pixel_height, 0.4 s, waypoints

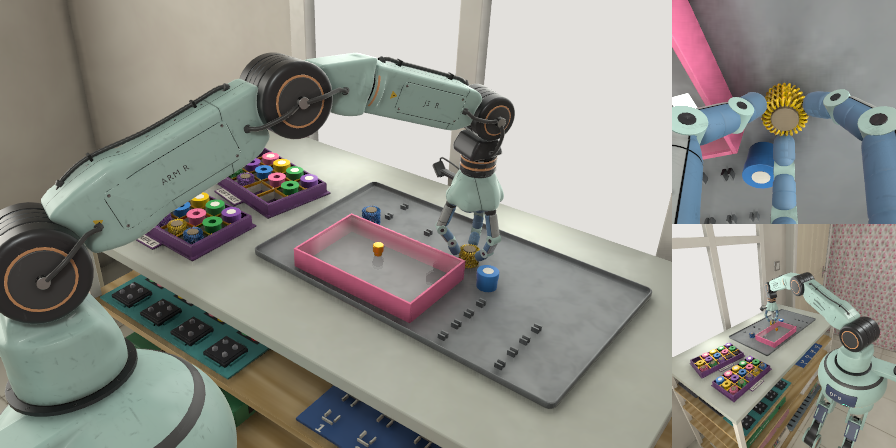R 223 696 1074, -1 100 1, 100 0 9, 33, tips 0 -23 147, 21 13 147, -22 13 147. Base. Camera 737, -1 52 86, 100 2 0

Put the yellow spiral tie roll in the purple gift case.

R467233066500500500485t500504498i495497497m505497498 B499500500
